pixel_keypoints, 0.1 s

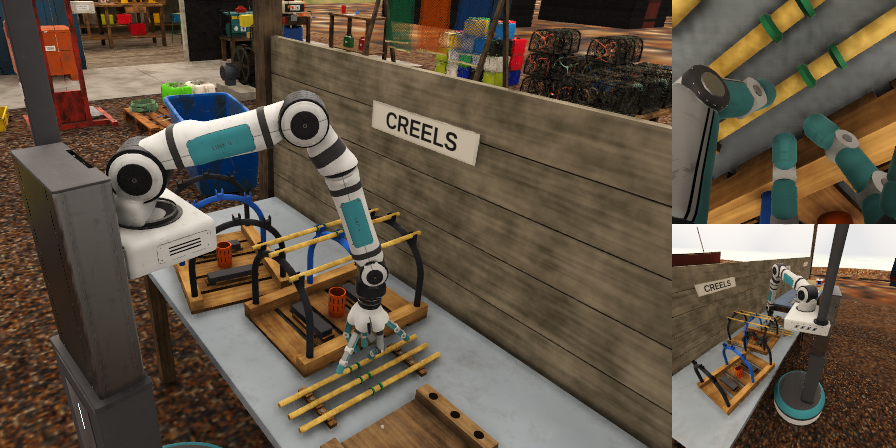R 78 333 1348, -4 89 45, -59 -38 71, 29, tips 0 -22 147, 113 -37 129, 13 18 147, -13 18 146, -112 -36 130. Base. Camera 967, 3 -89 -45

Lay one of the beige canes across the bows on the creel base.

R531633501535696499522679503t500500500i499500500m500500500r500499500l500500500 B500500500
